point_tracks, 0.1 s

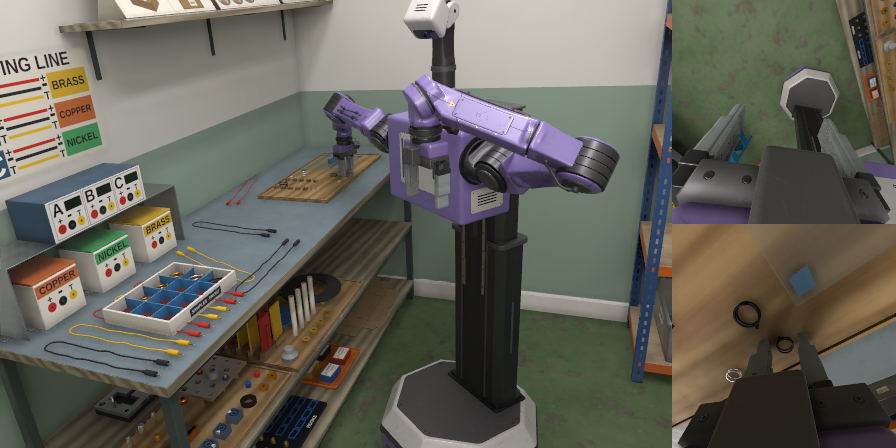R 45 -219 2385, 8 93 37, 71 -31 63, 34. L 195 -61 1219, 8 93 37, -47 -29 83, 94. Base. Camera 714, -8 -92 -37
0: (343.4, 143.1, 2.340)
1: (341.0, 172.7, 2.368)
2: (350.1, 169.3, 2.402)
10: (424.4, 139.9, 1.174)
11: (410.3, 188.2, 1.266)
12: (442.2, 201.5, 1.171)
base: (0.000, 0.000, 0.000)

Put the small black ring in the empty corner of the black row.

0: (343.6, 143.8, 2.341)
1: (341.2, 173.3, 2.369)
2: (350.3, 170.0, 2.403)
10: (424.5, 140.0, 1.174)
11: (410.3, 188.2, 1.266)
12: (442.3, 201.6, 1.171)
